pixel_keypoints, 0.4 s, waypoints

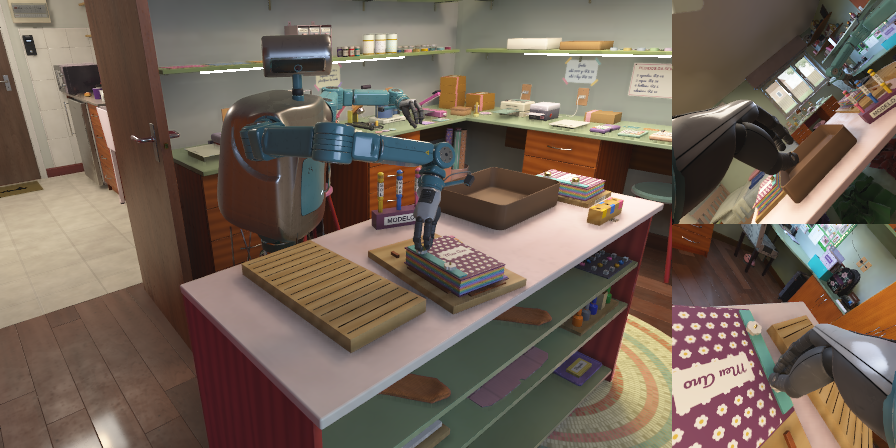R 224 51 1153, 3 93 37, -48 34 -81, 5, tips 19 36 123, 20 52 123, 4 60 127. L 323 -406 1879, 27 92 -29, -26 36 90, 14, tips 15 -32 124, 21 -61 126, 4 -61 125. Base. Camera 1385, -3 -92 -38

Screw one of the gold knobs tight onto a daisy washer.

R591460502590524506586532499t492492501i500503500m500504500 L569311500578351498579346503t500501500i500499500m500500500 B500500500
